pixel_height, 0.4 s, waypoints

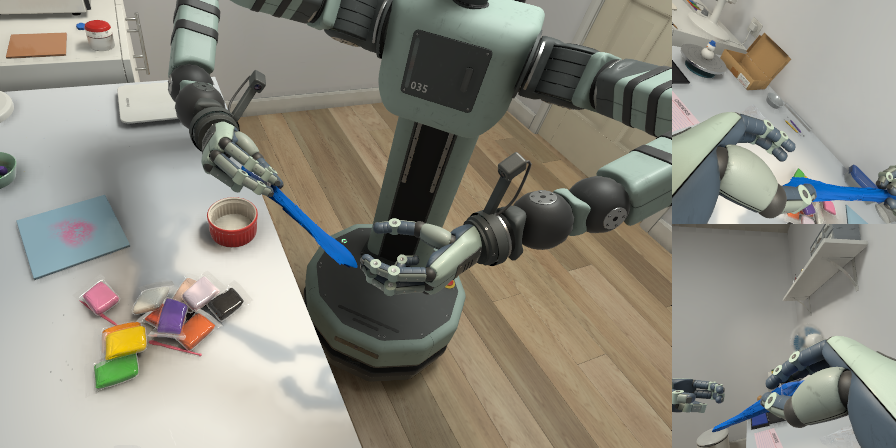R -38 352 417, 81 30 -50, -31 -51 -80, 5, tips 14 31 104, 19 46 104, 5 51 106, -8 36 48. L 89 372 344, -94 11 32, 29 -22 93, 36, tips 13 -15 104, 20 -64 105, 5 -64 106, -8 -34 56. Camera 623, 8 70 71, 99 -11 0

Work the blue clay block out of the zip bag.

R270182271500500500495t499505499i500500500m500495498r500499501 L353207280454506468501t500500500i500500500m500500500r500501500
